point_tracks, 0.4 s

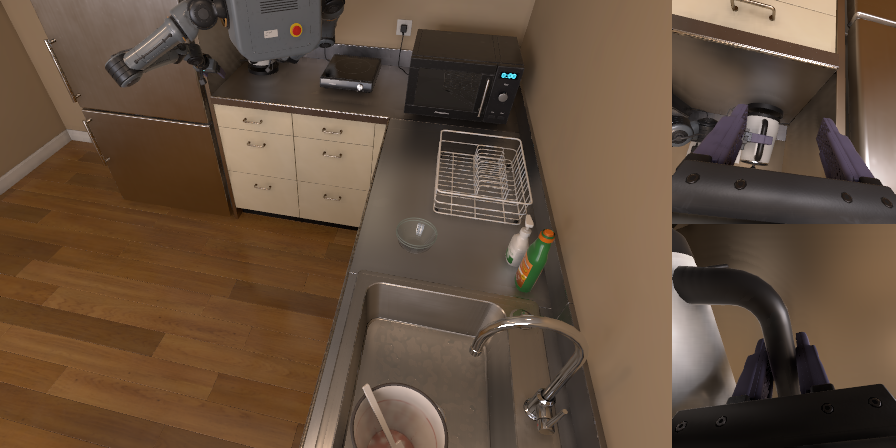R -490 -953 2222, -95 -23 23, -32 62 -72, 27. L -573 -709 1916, 13 2 99, -98 -13 13, 76. Base. Camera 1917, 1 -72 -69
0: (265.5, 51.9, 2.195)
1: (247.7, 47.7, 2.239)
2: (243.6, 50.4, 2.205)
10: (202.3, 62.3, 1.797)
11: (204.2, 72.0, 1.922)
12: (223.3, 73.7, 1.910)
base: (0.000, 0.000, 0.000)

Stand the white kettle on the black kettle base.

0: (265.5, 52.7, 2.203)
1: (246.5, 49.7, 2.238)
2: (244.8, 51.0, 2.224)
10: (202.3, 62.1, 1.797)
11: (204.2, 71.9, 1.922)
12: (223.3, 73.6, 1.910)
